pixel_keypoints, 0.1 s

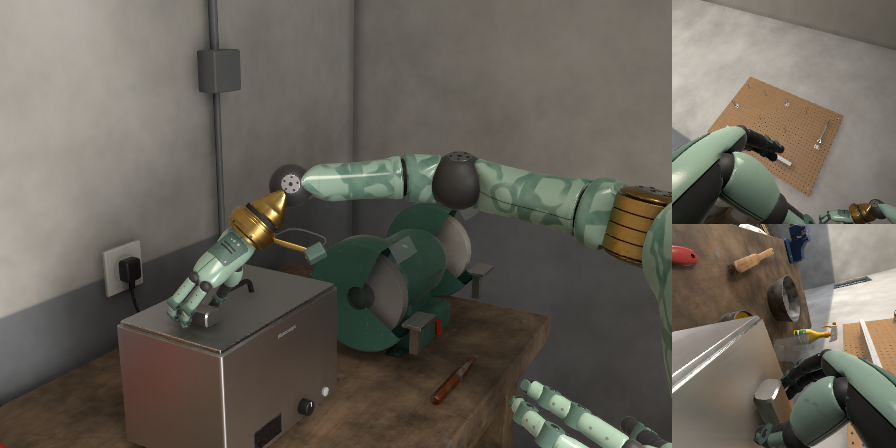R -177 113 938, -41 75 52, -58 23 -79, 39, tips 13 13 105, 18 65 105, 3 66 106. L 169 129 497, -33 -32 89, 84 32 43, 81, tips 13 10 103, 18 -89 104, 3 -89 105. Camera 572, 0 -96 -28

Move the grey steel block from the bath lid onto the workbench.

R394527499374621492351637507t500506500i500488501m500488500 L873906500
